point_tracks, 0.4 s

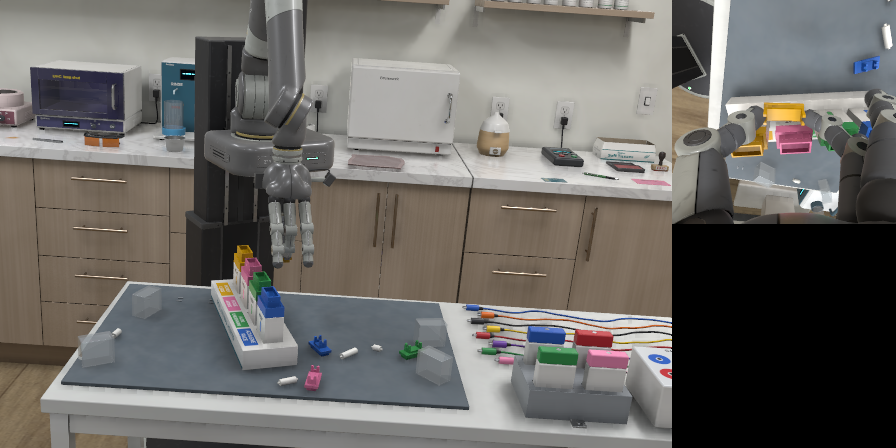R -107 42 1597, -5 96 26, 24 26 -93, 42, tips 0 -34 176, 30 98 175, 0 32 178, -30 99 175. Base. Camera 697, 6 -95 -30
0: (285.3, 187.0, 1.566)
1: (281.0, 239.1, 1.626)
2: (286.2, 247.8, 1.568)
3: (0.000, -0.034, 0.176)
4: (0.030, 0.098, 0.175)
5: (0.000, 0.032, 0.178)
6: (-0.030, 0.099, 0.175)
base: (0.000, 0.000, 0.000)

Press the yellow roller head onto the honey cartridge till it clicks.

0: (251.9, 169.9, 1.586)
1: (248.5, 222.8, 1.640)
2: (253.2, 228.9, 1.597)
3: (0.000, -0.019, 0.172)
4: (0.030, 0.095, 0.176)
5: (0.000, 0.009, 0.171)
6: (-0.030, 0.095, 0.176)
